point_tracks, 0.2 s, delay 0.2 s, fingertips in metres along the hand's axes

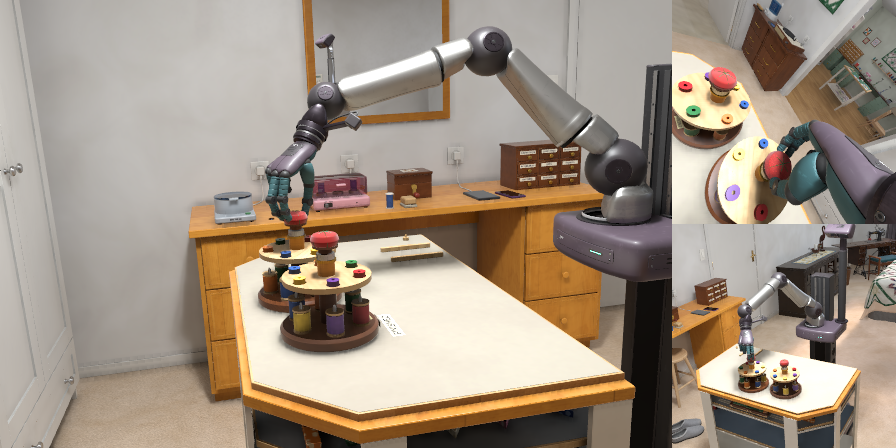R -80 -24 1180, 4 97 22, -70 19 -69, 36, tips 14 21 124, 24 72 125, 6 72 125, -10 42 60, -21 41 54. Base. Camera 432, -5 -97 -23
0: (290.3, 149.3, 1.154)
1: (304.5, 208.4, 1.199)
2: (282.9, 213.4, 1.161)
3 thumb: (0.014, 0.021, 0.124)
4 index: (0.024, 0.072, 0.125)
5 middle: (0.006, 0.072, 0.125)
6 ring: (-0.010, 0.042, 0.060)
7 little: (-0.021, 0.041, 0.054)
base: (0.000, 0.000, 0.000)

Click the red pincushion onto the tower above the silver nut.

0: (291.2, 158.1, 1.157)
1: (303.1, 217.3, 1.198)
2: (287.3, 221.3, 1.170)
3 thumb: (0.016, 0.041, 0.119)
4 index: (0.023, 0.063, 0.123)
5 middle: (0.006, 0.061, 0.122)
